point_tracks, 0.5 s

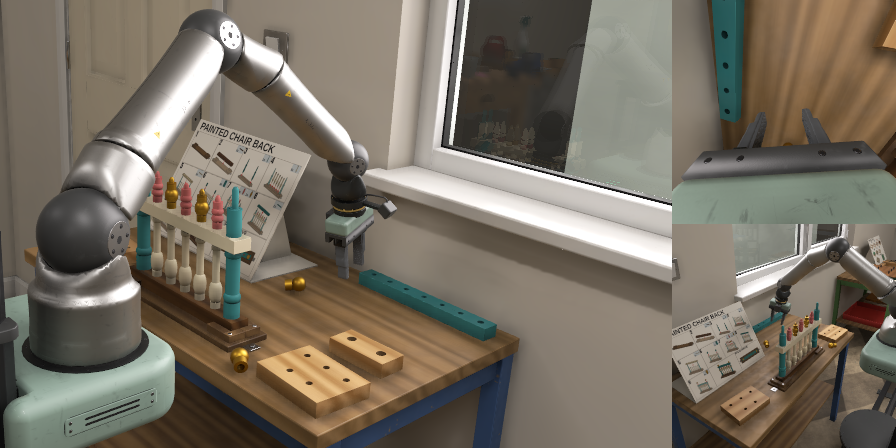R 30 82 1589, 3 89 45, -51 40 -76, 51. Base. Camera 657, 7 -95 -31
0: (348.5, 209.7, 1.535)
1: (358.8, 256.5, 1.616)
2: (341.0, 272.5, 1.561)
base: (0.000, 0.000, 0.000)

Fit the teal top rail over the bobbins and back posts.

0: (405.7, 225.0, 1.562)
1: (421.1, 270.3, 1.637)
2: (397.5, 285.3, 1.596)
